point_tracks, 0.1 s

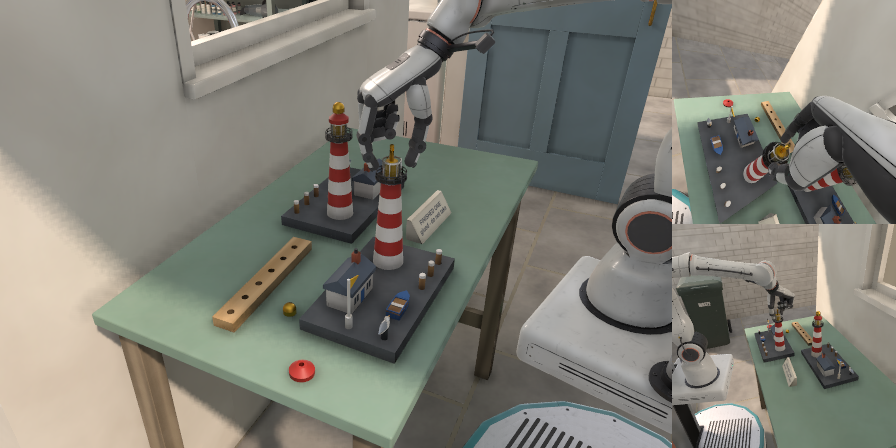R 100 -117 1006, 3 90 43, -98 11 -17, 28, tips 22 32 177, 22 101 178, 9 62 100, -14 57 88, -31 56 80. Base. Camera 666, -2 -86 -51
0: (391.7, 90.0, 0.955)
1: (403.7, 156.3, 1.010)
2: (378.0, 158.7, 1.002)
3: (0.022, 0.032, 0.177)
4: (0.022, 0.101, 0.178)
5: (0.009, 0.062, 0.100)
6: (-0.014, 0.057, 0.088)
7: (-0.031, 0.056, 0.080)
base: (0.000, 0.000, 0.000)

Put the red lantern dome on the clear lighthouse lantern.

0: (392.1, 78.0, 0.946)
1: (404.2, 145.5, 1.002)
2: (378.1, 147.9, 0.994)
4: (0.021, 0.100, 0.178)
5: (0.009, 0.062, 0.103)
6: (-0.014, 0.057, 0.092)
7: (-0.030, 0.056, 0.082)
